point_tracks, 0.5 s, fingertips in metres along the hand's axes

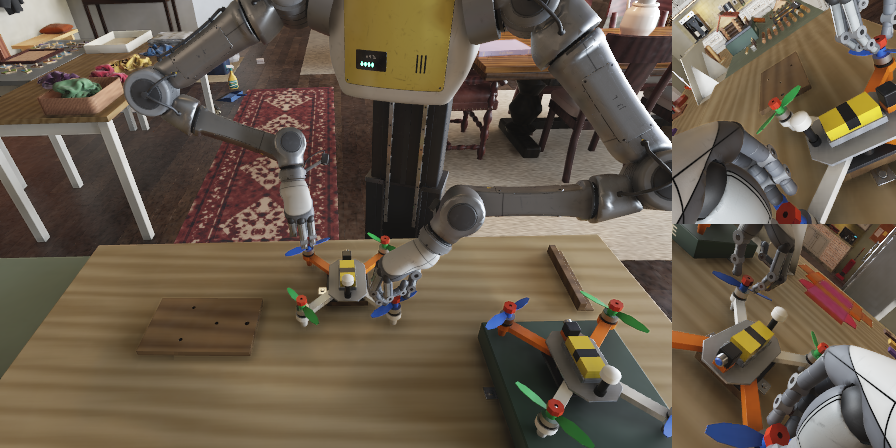R -73 37 1010, 3 80 60, 16 59 -79, 14, tips 16 35 134, 26 65 136, 7 64 134, -11 47 60. L 123 147 850, 3 80 60, 98 -15 15, 31, tips 15 -27 134, 26 -74 136, 7 -75 135, -11 -44 71. Base. Camera 1532, -3 -80 -59
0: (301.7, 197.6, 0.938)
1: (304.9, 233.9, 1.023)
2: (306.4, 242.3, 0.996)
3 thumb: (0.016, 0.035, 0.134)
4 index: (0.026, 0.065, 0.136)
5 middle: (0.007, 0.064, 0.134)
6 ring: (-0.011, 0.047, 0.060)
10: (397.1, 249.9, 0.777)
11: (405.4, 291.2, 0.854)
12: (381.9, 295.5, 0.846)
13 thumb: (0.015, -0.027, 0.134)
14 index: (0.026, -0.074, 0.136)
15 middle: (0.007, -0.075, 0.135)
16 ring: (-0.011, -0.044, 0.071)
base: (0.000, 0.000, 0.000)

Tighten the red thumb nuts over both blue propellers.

0: (302.3, 197.4, 0.939)
1: (307.1, 235.7, 1.018)
2: (305.0, 240.7, 1.002)
3 thumb: (0.016, 0.045, 0.131)
4 index: (0.025, 0.058, 0.134)
5 middle: (0.007, 0.061, 0.133)
10: (397.7, 250.1, 0.778)
11: (403.6, 289.1, 0.860)
12: (384.5, 299.6, 0.838)
14 index: (0.026, -0.075, 0.136)
